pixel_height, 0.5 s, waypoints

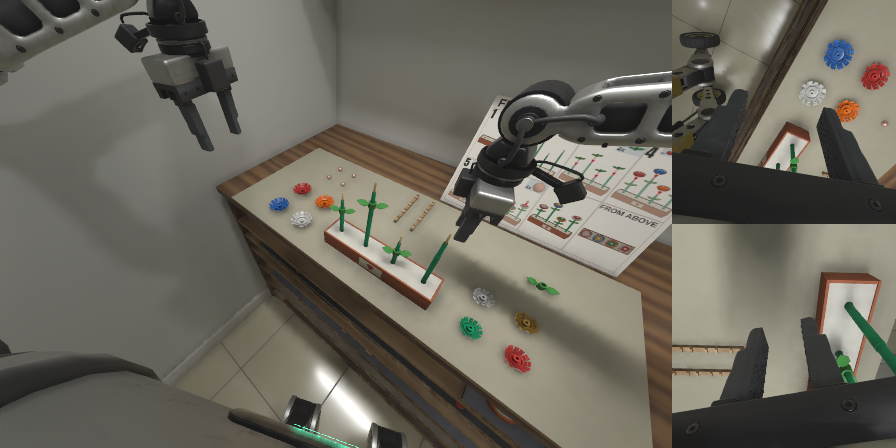R 239 317 279, 0 100 0, -43 0 -90, 29. L -207 188 389, 0 100 0, 42 0 91, 58. Base. Camera 468, 0 74 68, 100 0 0

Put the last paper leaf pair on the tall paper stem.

R536267075500522500503 L220134281500500500499 B500500500
